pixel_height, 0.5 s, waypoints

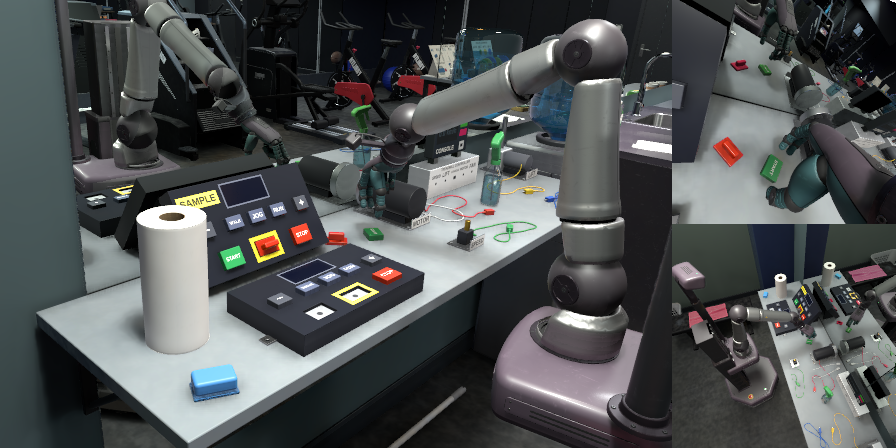R 103 434 1226, 0 100 -1, -30 1 95, 56, tips 15 12 124, 23 82 126, 6 82 125, -10 40 66, -22 39 60. Base. Camera 514, 2 36 93, 100 -5 0

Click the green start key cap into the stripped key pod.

R374205075501503500501t500501500i500500500m500501500r500500500l500500500 B500500500
